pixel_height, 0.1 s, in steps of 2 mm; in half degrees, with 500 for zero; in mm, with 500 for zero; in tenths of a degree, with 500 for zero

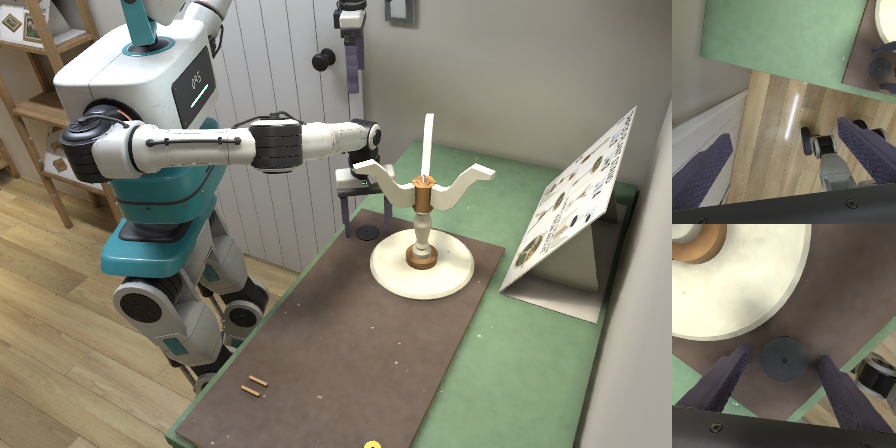R 14 828 1014, 0 100 0, -100 0 -6, 84. L 10 554 1279, 0 100 0, -14 0 -99, 128. Base. Camera 1652, -5 62 78, 100 8 0

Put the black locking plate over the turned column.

R367229411500500500460 L356075549 B500500500
